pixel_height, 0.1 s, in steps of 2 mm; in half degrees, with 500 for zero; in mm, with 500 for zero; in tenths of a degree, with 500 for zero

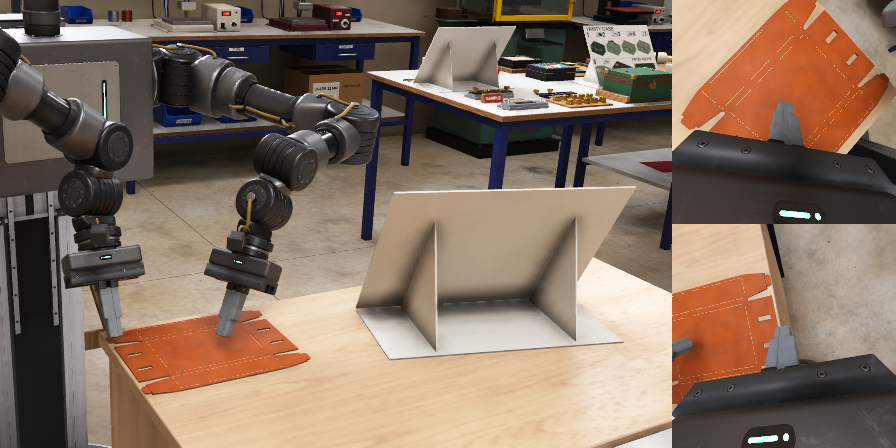R -297 609 1232, 25 87 -43, -86 0 -50, 0. L -139 634 1305, -24 87 -44, -88 0 48, 0. Base. Camera 1514, 2 32 95, 100 -6 0

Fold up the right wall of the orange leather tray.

R119336448500500500500 L223337432500502500500 B500500500
